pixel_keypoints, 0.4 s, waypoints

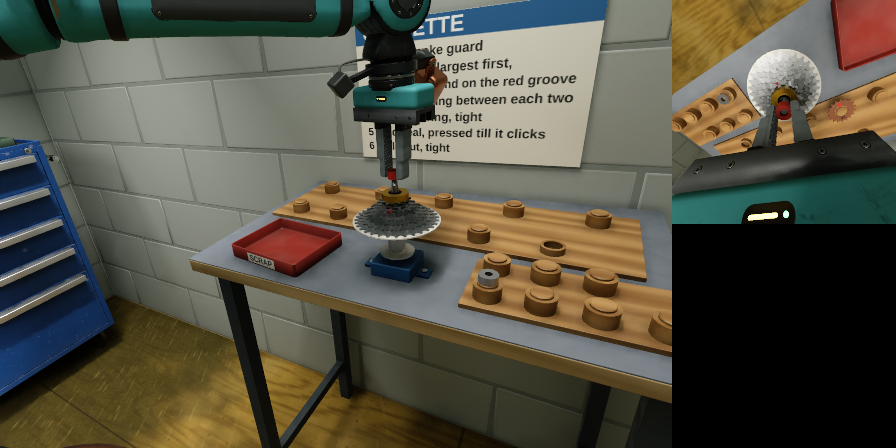R 89 -83 587, 9 91 41, -70 -23 67, 19. Base. Camera 351, -10 -91 -41

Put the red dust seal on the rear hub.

R554314515566437519550433508 B500500500
